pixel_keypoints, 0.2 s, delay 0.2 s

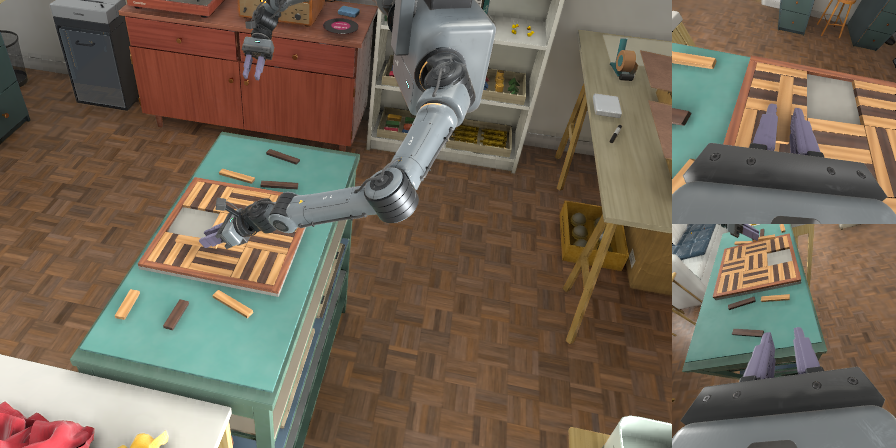R -281 -497 2059, -20 96 -22, -97 -18 14, 29. L -342 38 1653, -81 28 52, 24 -64 73, 22. Base. Camera 1234, 4 -74 -67

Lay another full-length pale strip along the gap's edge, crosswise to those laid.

R423228500 L399482538371496534366508538 B500500500
